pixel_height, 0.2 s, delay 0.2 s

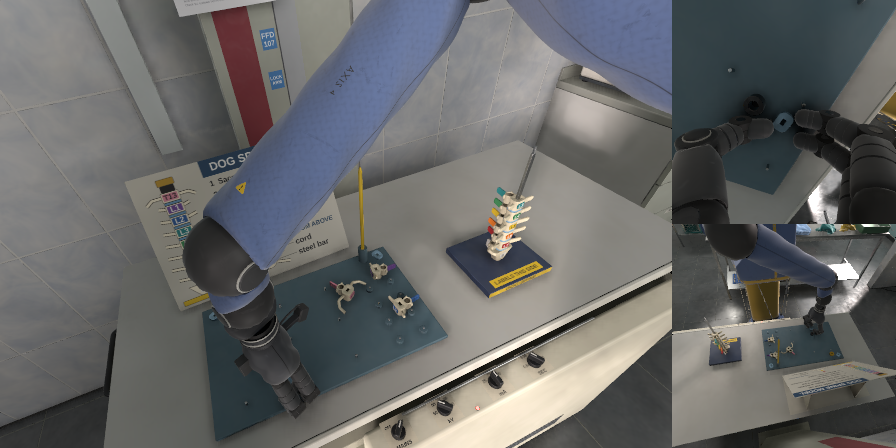R -148 606 252, 0 100 0, 70 0 -72, 24, tips 0 -24 158, 15 22 160, -15 22 160. Base. Camera 616, -6 67 74, 100 9 0

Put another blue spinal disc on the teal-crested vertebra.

R283383010500500500490t500505500i500494500m500494500 B500500500
